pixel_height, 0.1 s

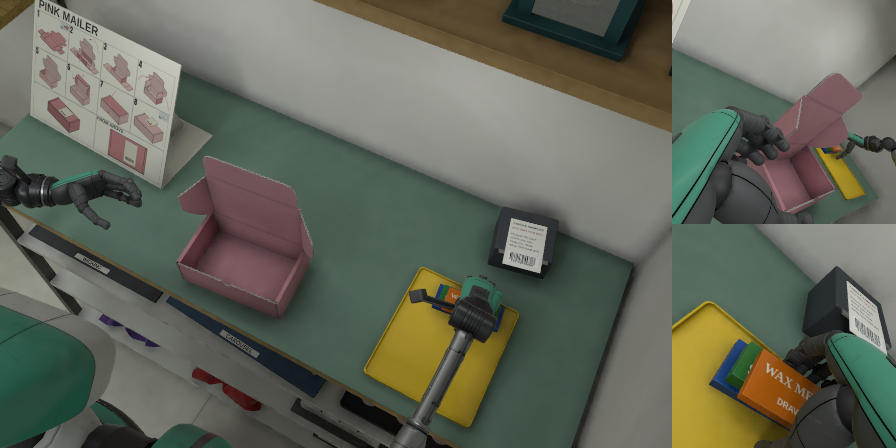R 270 1179 553, 2 100 4, 40 -4 91, 70, tips 14 5 125, 21 90 125, 4 91 125, -13 89 121, -27 88 109. L -407 1029 691, 77 16 -62, -62 1 -78, 62, tips 15 -8 125, 21 -86 126, 4 -85 125, -12 -86 121, -27 -88 109. Base. Camera 1208, 1 84 54, 100 -1 0

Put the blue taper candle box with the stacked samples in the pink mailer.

R462313017497500502484t500499500i500495500m500493502r500500500l500502500 L119209179500500500501t500500500i500501500m500499500r500500500l500500500 B500500500
